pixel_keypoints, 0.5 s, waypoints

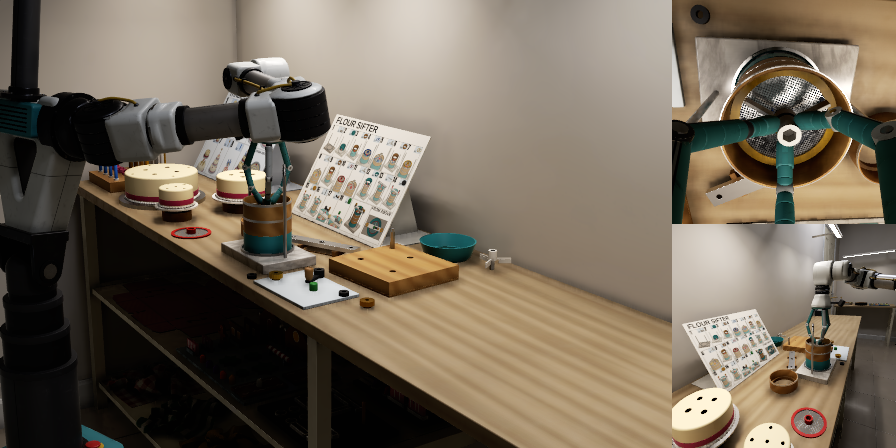R -158 -53 2207, -4 94 35, -10 -35 93, 13, tips 0 -10 198, 13 8 199, -11 7 198. Base. Camera 674, 0 -96 -26

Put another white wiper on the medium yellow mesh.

R432390500431469499431460502t500497500i503502500m497502500 B500500500
